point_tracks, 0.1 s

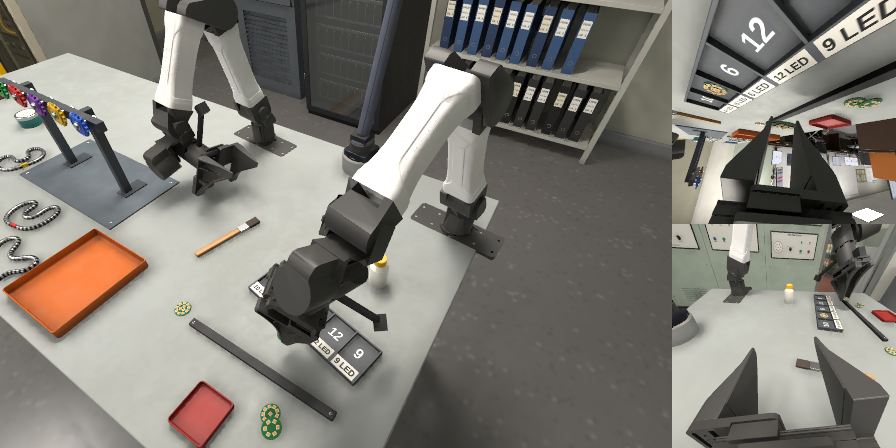R -207 -123 815, 80 55 -25, -52 41 -75, 75. L -72 173 593, -65 51 57, -14 65 -75, 29. Camera 594, 0 -71 -71
0: (201.9, 139.8, 0.846)
1: (255.3, 160.7, 0.851)
2: (224.5, 173.3, 0.780)
10: (339.2, 302.2, 0.525)
11: (286.2, 345.0, 0.575)
12: (293.4, 318.3, 0.611)

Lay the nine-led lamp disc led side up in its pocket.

0: (201.9, 139.8, 0.846)
1: (255.3, 160.7, 0.851)
2: (224.6, 173.3, 0.780)
10: (374.7, 303.2, 0.522)
11: (320.3, 349.7, 0.569)
12: (323.2, 323.3, 0.605)
